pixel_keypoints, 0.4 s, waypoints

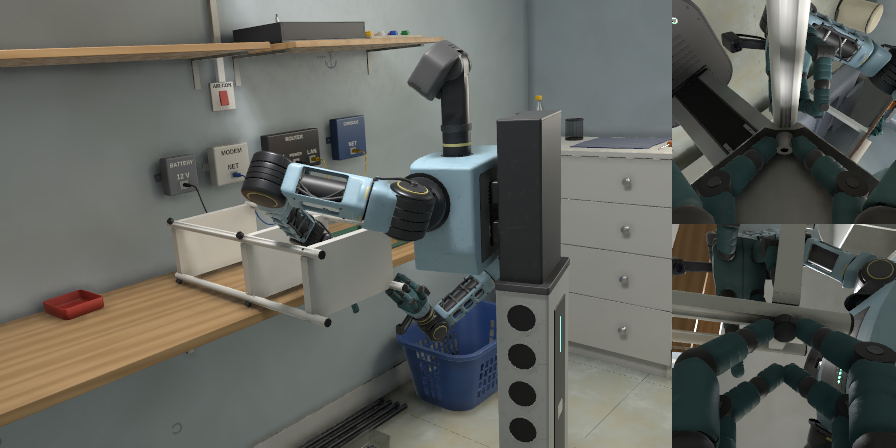R 157 150 1613, -51 -60 -62, 63 23 -74, 11, tips 19 -13 130, 19 15 131, -19 5 128, -19 -6 128. L 105 139 1593, 79 51 33, 42 -86 30, 112, tips 19 92 115, 19 -92 115, -19 -12 132, -19 13 133. Base. Camera 1346, -8 -97 -23

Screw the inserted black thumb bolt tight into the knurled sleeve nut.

R577623503551593500556585512t500514494i500478490m500488493r500512494 L504545499551547500530615499t500500500i500501501m500506498r500493497 B500500500
